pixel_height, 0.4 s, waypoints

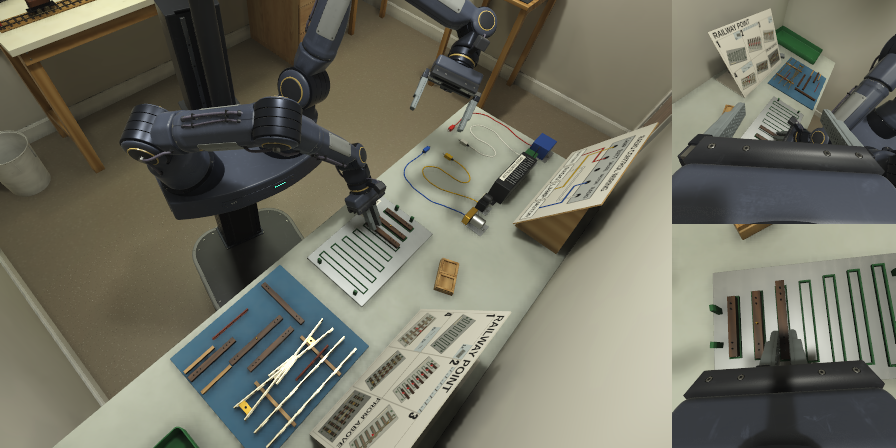R 184 970 650, 40 83 -39, -69 0 -72, 13. L 278 608 713, -37 52 -77, -93 -20 30, 110. Base. Camera 1015, 6 83 55, 100 -7 0

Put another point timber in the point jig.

R373223042500500500487 L437114407 B500500500
